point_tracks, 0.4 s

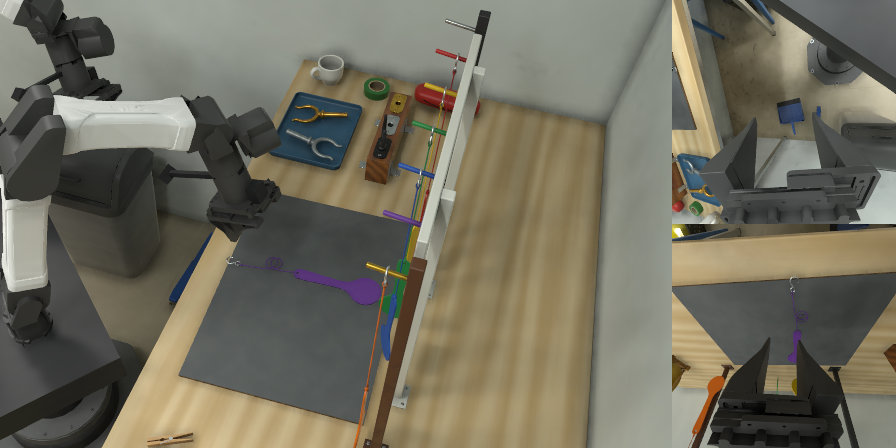R -174 9 1200, 26 71 65, 41 -69 59, 36. L -510 -172 1356, 16 84 52, -93 -5 37, 75. Camera 1080, 4 -63 -78
0: (210.2, 176.5, 1.122)
1: (228.2, 239.4, 1.184)
2: (244.1, 217.2, 1.217)
10: (56.3, 79.4, 1.293)
11: (60.5, 136.3, 1.373)
12: (98.1, 136.5, 1.338)

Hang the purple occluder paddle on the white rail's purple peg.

0: (220.2, 197.0, 1.165)
1: (224.3, 252.6, 1.239)
2: (244.7, 232.9, 1.267)
10: (56.4, 79.3, 1.293)
11: (60.6, 136.3, 1.374)
12: (98.1, 136.5, 1.338)
